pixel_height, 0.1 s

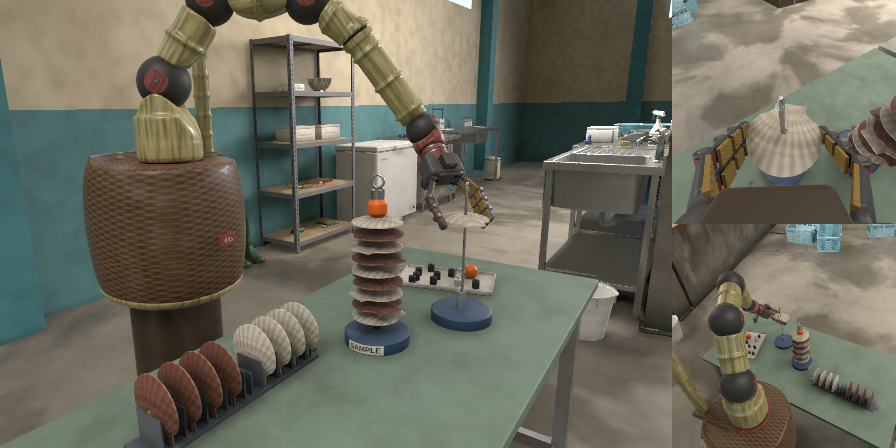R 285 255 1058, 25 71 -66, -93 -1 -36, 103. Base. Camera 490, 0 24 97, 100 2 0

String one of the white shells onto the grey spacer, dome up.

R462246177500500499490 B500500500
